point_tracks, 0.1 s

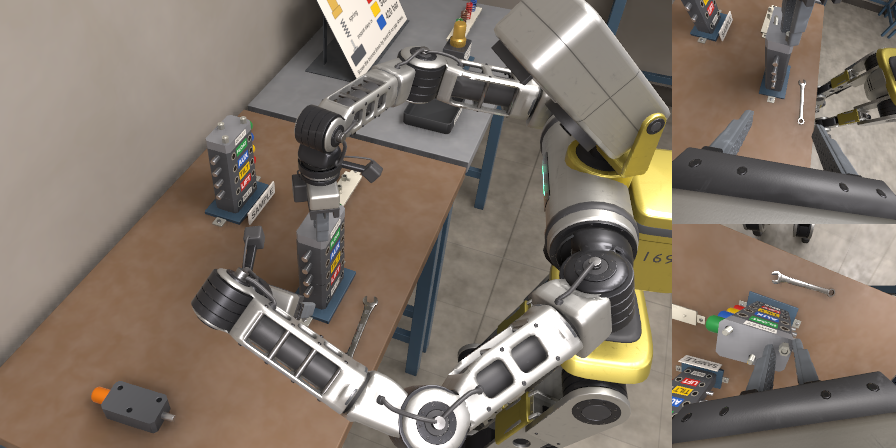R -26 7 1129, -1 72 70, 15 69 -71, 24. L -82 116 996, 26 11 96, 92 28 -28, 79. Base. Camera 1856, 0 -72 -69
0: (319.2, 173.3, 1.046)
1: (318.2, 218.2, 1.145)
2: (321.7, 235.9, 1.113)
10: (250.6, 298.7, 0.881)
11: (310.5, 309.2, 0.982)
12: (252.5, 288.8, 1.010)
base: (0.000, 0.000, 0.000)

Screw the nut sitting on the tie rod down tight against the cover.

0: (319.2, 173.6, 1.045)
1: (318.6, 223.4, 1.135)
2: (321.3, 231.3, 1.121)
10: (250.6, 298.9, 0.881)
11: (310.5, 309.3, 0.982)
12: (252.5, 288.8, 1.010)
